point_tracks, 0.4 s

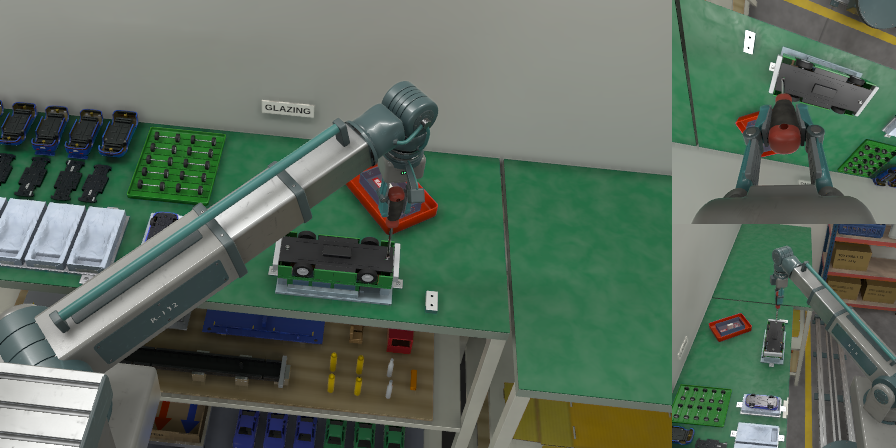R 107 -34 1523, -5 67 74, -97 15 -20, 28. Base. Camera 1337, 5 -67 -74
0: (401.1, 156.6, 1.434)
1: (406.6, 202.5, 1.528)
2: (381.1, 206.3, 1.519)
base: (0.000, 0.000, 0.000)

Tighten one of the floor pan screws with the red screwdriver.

0: (400.2, 156.3, 1.439)
1: (401.5, 210.8, 1.518)
2: (384.6, 197.7, 1.538)
